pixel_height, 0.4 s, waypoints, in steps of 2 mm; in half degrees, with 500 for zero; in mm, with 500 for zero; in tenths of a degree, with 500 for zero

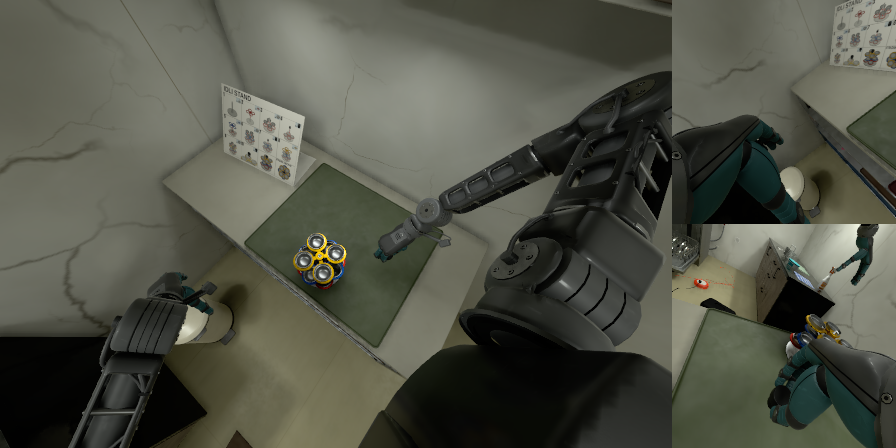R 178 726 251, 0 100 1, -92 1 -39, 24, tips 15 26 124, 24 64 126, 6 65 125, -10 40 59. L -346 566 95, 0 100 0, 76 0 -65, 96, tips 15 12 123, 21 -106 124, 4 -106 125, -13 -107 122. Base. Camera 1673, 0 89 45, 100 0 0

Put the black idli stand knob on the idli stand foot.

R380250496500492501485t501513497i499492497m499494498r500502497 L193293553 B500500500
